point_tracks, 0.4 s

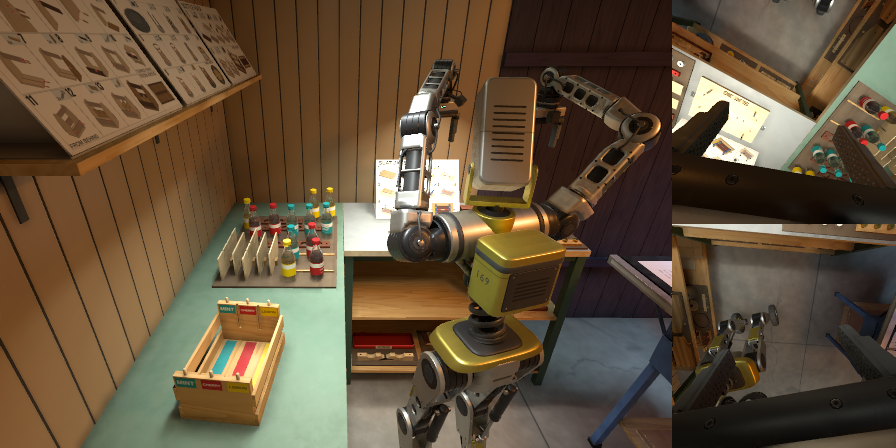R 661 -260 1212, 0 89 45, 96 -14 26, 110. L 324 -276 1207, 0 89 45, -96 13 -26, 110. Base. Camera 826, 0 -89 -45
0: (545.8, 105.9, 1.158)
1: (520.0, 145.4, 1.195)
2: (552.4, 142.2, 1.229)
10: (438.7, 100.1, 1.152)
11: (416.2, 139.9, 1.190)
12: (451.6, 136.9, 1.223)
base: (0.000, 0.000, 0.000)

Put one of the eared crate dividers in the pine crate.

0: (545.4, 106.0, 1.159)
1: (519.8, 145.4, 1.196)
2: (552.1, 142.2, 1.230)
10: (438.5, 100.2, 1.153)
11: (416.1, 140.0, 1.191)
12: (451.4, 137.0, 1.225)
base: (0.117, 0.000, 0.000)
